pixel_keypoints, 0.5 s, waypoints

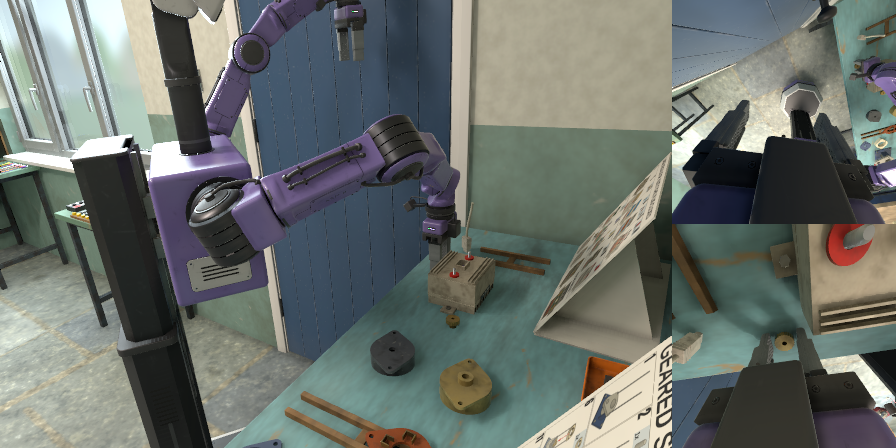R 256 94 1110, 8 93 37, -58 35 -74, 36. L 42 -461 1234, 8 92 38, 34 33 -88, 94. Base. Camera 543, -8 -92 -37

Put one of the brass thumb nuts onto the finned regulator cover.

R602485498603549487601554510 L511177500 B500500500
